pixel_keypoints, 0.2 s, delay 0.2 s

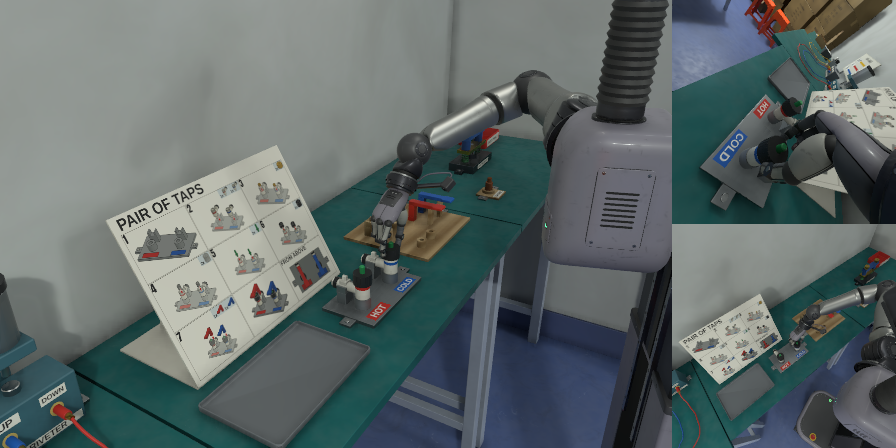R 109 47 1174, 1 90 43, -62 34 -71, 25, tips 14 13 105, 12 64 106, 6 37 58, -8 36 51. Base. Camera 639, -3 -90 -43

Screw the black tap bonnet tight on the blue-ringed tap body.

R555451500558529497548539503t481509500i519492500m500500500r500500500 B500500500
